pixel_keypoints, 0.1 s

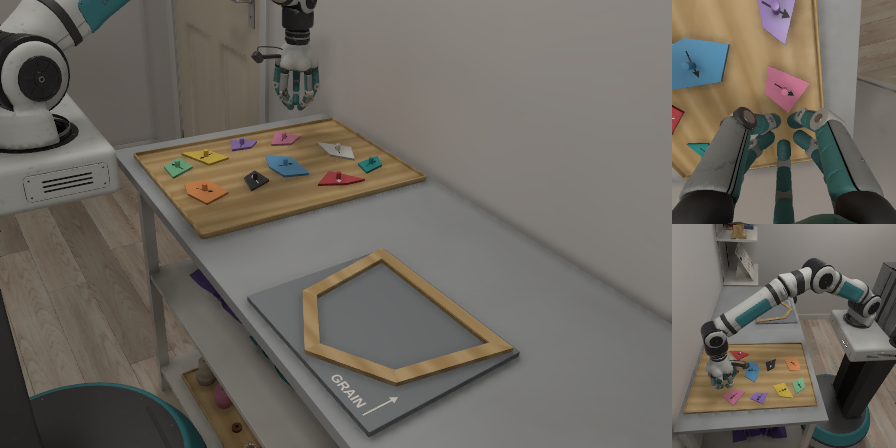R -101 -305 1552, -6 86 51, 55 -39 74, 24, tips 0 -20 147, 19 -6 146, 12 16 146, -12 16 146, -19 -6 146. Base. Camera 641, 6 -86 -51

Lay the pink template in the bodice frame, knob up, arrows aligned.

R459249501452325499464317503t500500500i500500500m500500500r500500500l500500500 B500500500
